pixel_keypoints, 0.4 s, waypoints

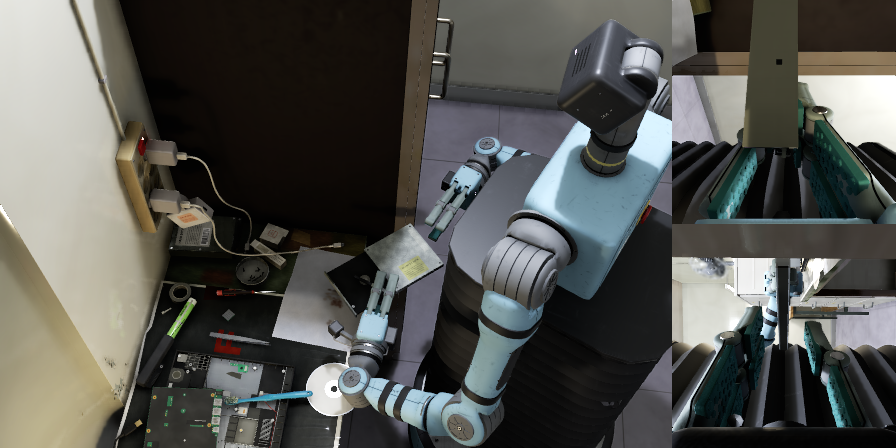R 212 6 1769, -55 70 -46, 1 56 83, 35. L 101 120 1695, 26 -80 55, -1 -57 -82, 11. Camera 2258, -2 -55 -83

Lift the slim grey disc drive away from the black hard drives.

R627445500601492500598514500 L535664499549583503548591497
